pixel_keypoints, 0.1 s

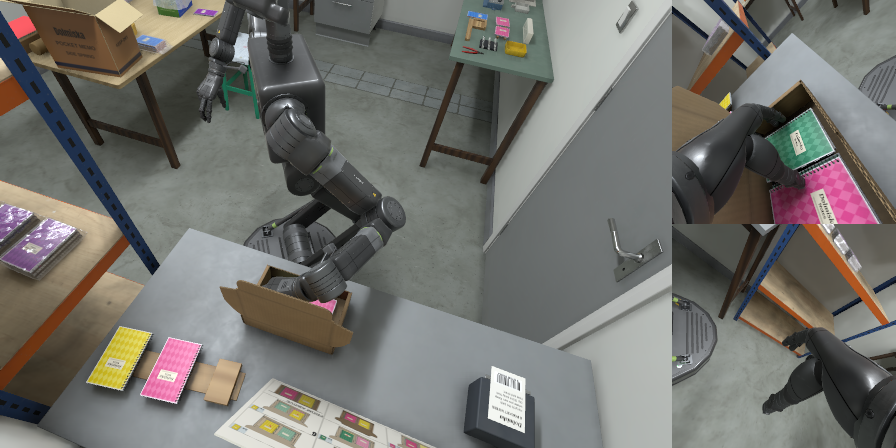R -474 -442 1351, -13 59 79, -41 69 -59, 95, tips 15 -8 124, 24 102 125, 7 102 125, -10 40 66, -21 39 60. L -137 205 888, -10 65 76, 95 28 -11, 94, tips 15 7 124, 24 -102 125, 6 -102 125, -10 -42 57, -22 -40 52. Base. Camera 1689, 8 -61 -79

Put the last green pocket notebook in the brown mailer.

R375290500387322497371342503t500500500i500500500m500501500l500499499 L445571471468621473423598475t500500500i500500500m500499499r500500499l500500500
